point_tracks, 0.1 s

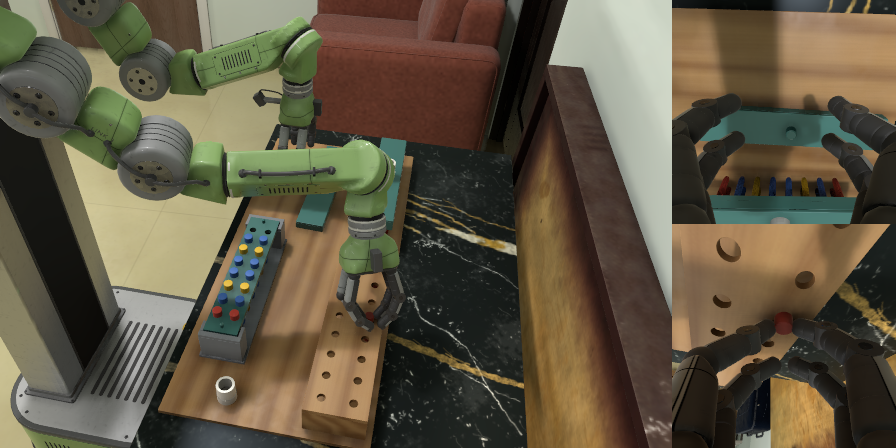R 60 155 994, 7 95 32, 97 -14 20, 12, tips 18 -14 146, 18 14 147, -18 11 145, -18 -11 145. L -81 -154 1288, -4 73 69, 18 -67 72, 71, tips 18 43 146, 18 -43 146, -18 -43 146, -18 43 146. Base. Camera 1597, 4 -73 -69
0: (367.5, 249.3, 0.955)
1: (362.1, 318.3, 0.991)
2: (380.5, 315.0, 0.997)
3: (0.018, -0.014, 0.146)
4: (0.018, 0.014, 0.147)
5: (-0.018, 0.011, 0.145)
6: (-0.018, -0.011, 0.145)
10: (296.8, 103.3, 1.205)
11: (301.9, 139.4, 1.320)
12: (292.3, 164.1, 1.255)
13: (0.018, 0.043, 0.146)
14: (0.018, -0.043, 0.146)
15: (-0.018, -0.043, 0.146)
16: (-0.018, 0.043, 0.146)
base: (0.000, 0.000, 0.000)

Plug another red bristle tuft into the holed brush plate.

0: (367.7, 243.6, 0.946)
1: (365.6, 312.8, 0.983)
2: (377.3, 310.8, 0.987)
3: (0.018, -0.007, 0.144)
4: (0.018, 0.003, 0.143)
5: (-0.018, 0.004, 0.143)
6: (-0.018, -0.004, 0.143)
10: (296.9, 103.3, 1.205)
11: (302.0, 139.3, 1.321)
12: (292.4, 164.2, 1.255)
13: (0.018, 0.044, 0.146)
15: (-0.018, -0.044, 0.146)
16: (-0.018, 0.044, 0.146)
